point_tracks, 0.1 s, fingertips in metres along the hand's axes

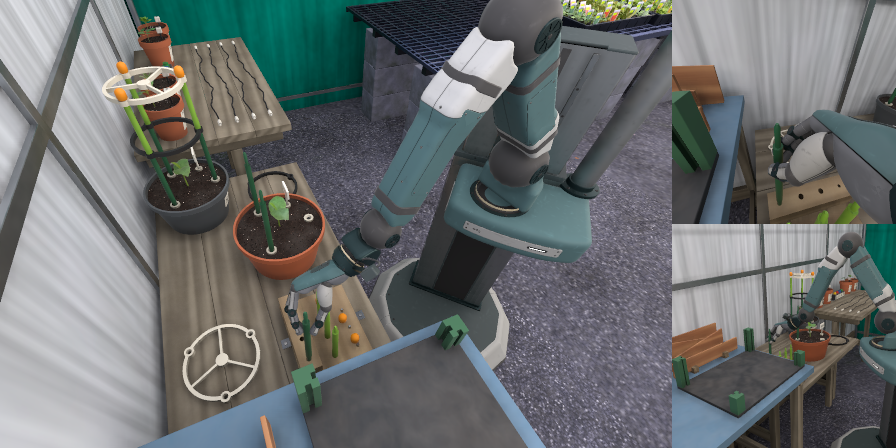R -56 197 635, -12 98 15, -98 -13 11, 10, tips 15 33 125, 24 59 126, 7 59 126. Base. Camera 813, 1 -67 -74
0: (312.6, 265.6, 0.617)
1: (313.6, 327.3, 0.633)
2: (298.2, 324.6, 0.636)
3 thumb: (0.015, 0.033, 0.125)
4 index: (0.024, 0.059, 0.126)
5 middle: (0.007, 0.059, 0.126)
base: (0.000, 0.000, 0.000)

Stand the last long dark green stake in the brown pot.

0: (312.6, 265.6, 0.617)
1: (311.0, 326.8, 0.633)
2: (300.8, 325.0, 0.636)
3 thumb: (0.014, 0.033, 0.125)
4 index: (0.024, 0.053, 0.126)
5 middle: (0.006, 0.058, 0.126)
